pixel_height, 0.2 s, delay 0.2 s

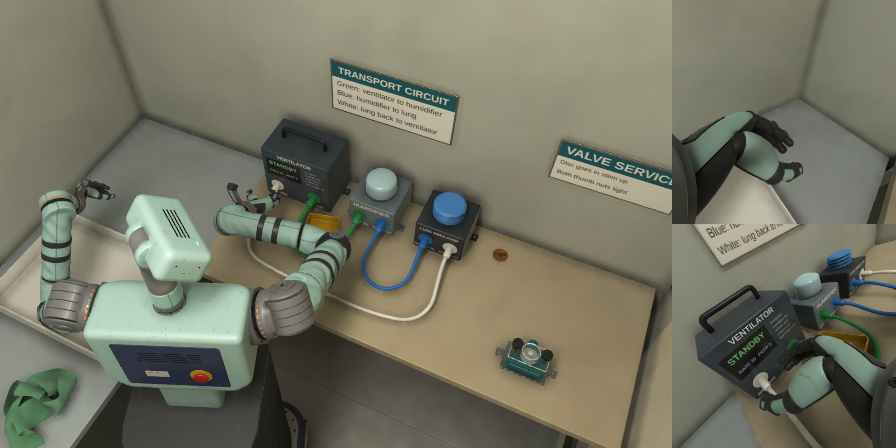R -258 1407 1181, -21 43 88, 96 27 9, 48, tips 12 9 105, 20 70 105, 6 70 105. L -667 1319 1118, 63 66 41, 65 -17 -74, 23, tips 13 -21 104, 20 -57 106, 5 -57 105. Base. Camera 1569, -2 80 60, 100 3 0

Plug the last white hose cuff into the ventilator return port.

R253192186500493500502t500499500i500501500m500501500 L107192249500500500499t500501500i500500500m500500500 B500500500
